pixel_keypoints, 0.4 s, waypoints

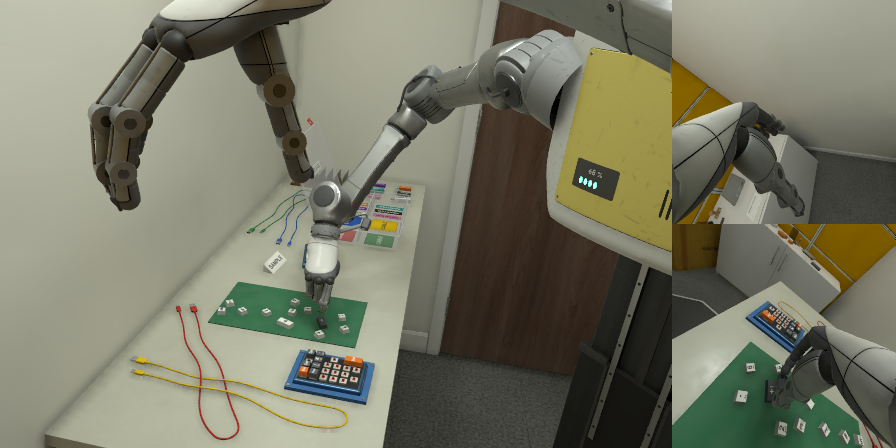R -25 180 1211, -6 91 42, -14 41 -90, 1, tips 18 39 123, 18 64 124, 7 49 68, -11 46 60. L -82 -37 378, -7 92 39, 87 -14 47, 104, tips 9 10 133, 25 -112 135, 6 -113 135, -11 -113 131. Base. Camera 697, 7 -92 -39

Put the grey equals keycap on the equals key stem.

R486565460485637457481641464t500508497i501492496m500499501r500500500 L374139500460406500284432500 B500500500
